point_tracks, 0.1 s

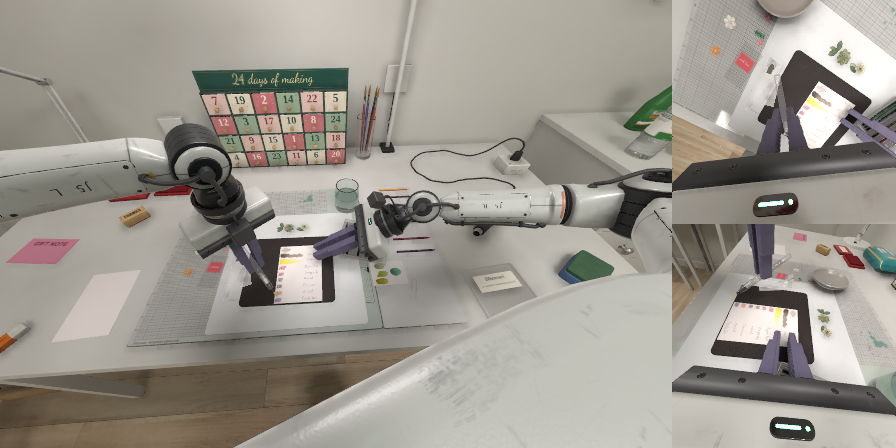R -40 66 550, -82 39 41, -3 -75 66, 14. L -173 82 471, -3 63 77, 73 -51 44, 12. Base. Head -22 49. Camera 483, 0 -66 -75
0: (361.5, 231.7, 0.500)
1: (318.7, 255.8, 0.538)
2: (319.0, 244.2, 0.561)
10: (234.5, 226.9, 0.378)
11: (259.4, 257.8, 0.478)
12: (245.9, 266.7, 0.464)
base: (0.000, 0.000, 0.000)
head: (-0.391, 0.851)

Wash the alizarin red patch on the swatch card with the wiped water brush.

0: (361.3, 232.4, 0.501)
1: (318.7, 256.5, 0.540)
2: (319.0, 244.9, 0.562)
10: (228.5, 221.9, 0.381)
11: (253.2, 251.8, 0.483)
12: (240.0, 258.3, 0.473)
